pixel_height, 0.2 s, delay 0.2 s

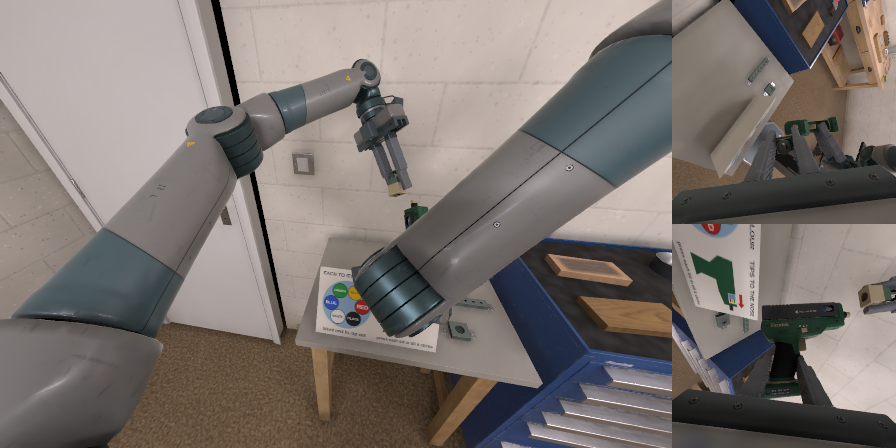R 222 287 318, 62 43 65, 4 -85 53, 42. L 152 218 495, 36 80 -48, 51 -60 -62, 28. Base. Camera 634, 0 55 84, 100 0 0

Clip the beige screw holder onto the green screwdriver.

R453257348501500500490 L405184427498501500490 B500500500
